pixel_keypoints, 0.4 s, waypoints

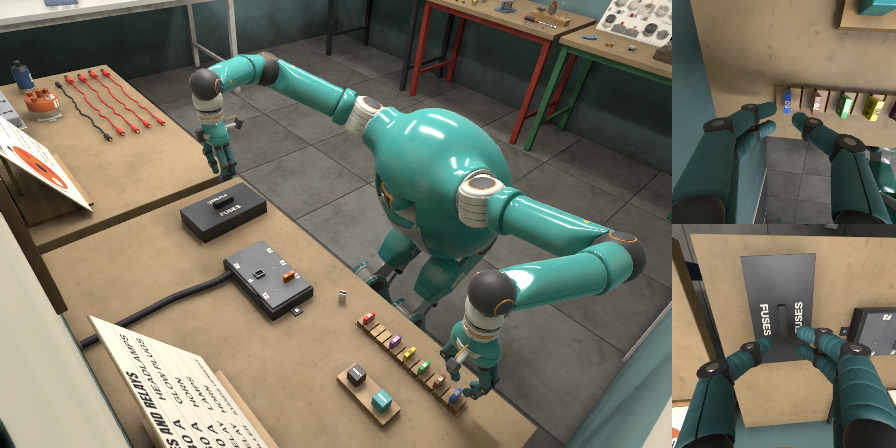R -307 -139 1193, -1 80 60, 70 44 -56, 27, tips 0 -23 146, 12 22 147, -12 22 147. L 240 295 847, -1 80 60, -67 -45 59, 16, tips 0 17 146, 12 -16 146, -12 -16 147. Base. Camera 1641, 6 -76 -65

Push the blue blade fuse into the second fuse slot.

R377358500378415502390427498t500500500i500500500m500500500 L631691531612741526625757531t500499499i500500500m500500500 B500500500
